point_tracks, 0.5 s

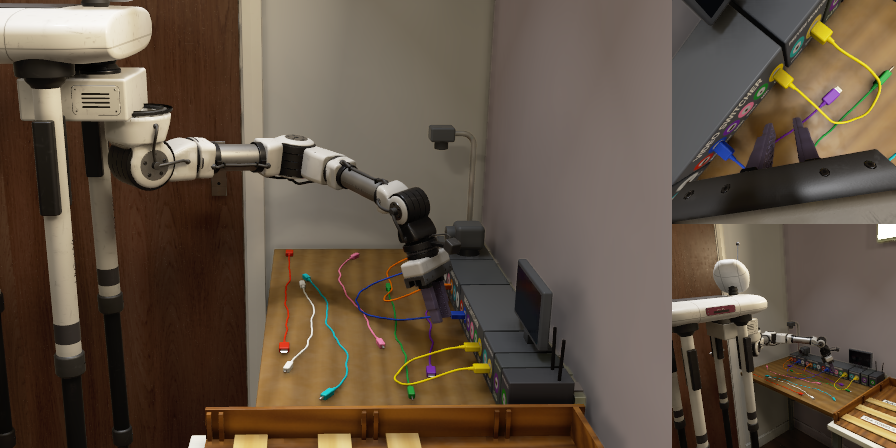R 207 179 1671, 28 96 7, -58 23 -78, 26. Base. Camera 728, 1 -96 -28
0: (422.8, 255.4, 1.663)
1: (445.1, 309.6, 1.689)
2: (433.9, 316.8, 1.653)
base: (0.000, 0.000, 0.000)

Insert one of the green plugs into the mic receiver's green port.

0: (419.0, 263.9, 1.617)
1: (440.3, 323.0, 1.626)
2: (421.4, 328.1, 1.603)
